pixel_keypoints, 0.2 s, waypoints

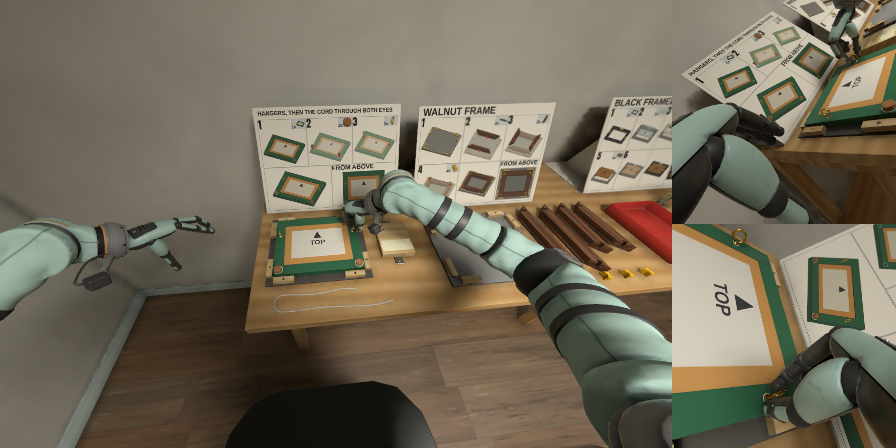R 48 10 633, -1 66 75, -76 -49 43, 1, tips 10 29 105, 14 49 106, 5 37 63. L -313 52 492, 31 51 80, -53 79 -30, 81, tips 13 10 103, 18 -89 104, 3 -90 105. Base. Head -5 42. Camera 517, 1 -66 -75

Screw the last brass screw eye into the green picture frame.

R519456499518505502515502498t503502500i499498500m500500500 L303490500t500500500i500500500m500500500 B500500500
